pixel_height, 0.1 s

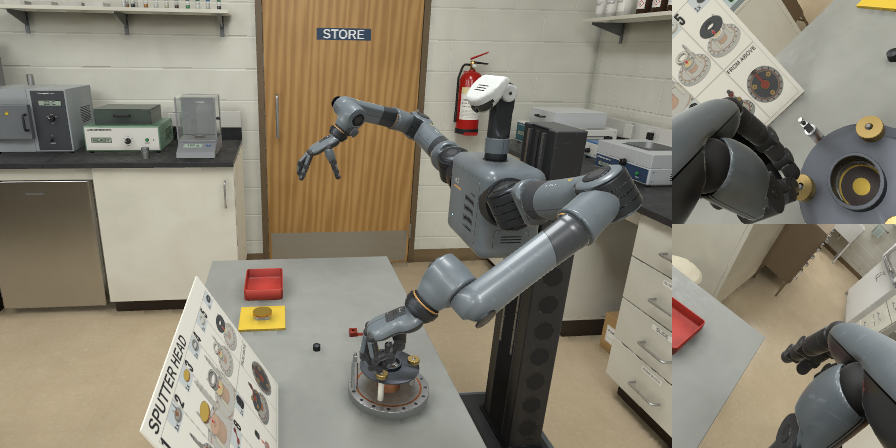R -48 391 1617, 0 100 1, -99 0 -10, 96, tips 17 -13 122, 29 106 123, 6 107 125, -18 107 121. L 100 575 842, -2 100 0, 100 2 -3, 0, tips 17 -43 121, 24 -55 124, 6 -55 123, -13 -42 57. Base. Camera 681, 1 33 95, 100 -2 0

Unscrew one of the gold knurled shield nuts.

R319175290 L382362107500500500505t499507502i500497501m500497501r500502507 B500500500
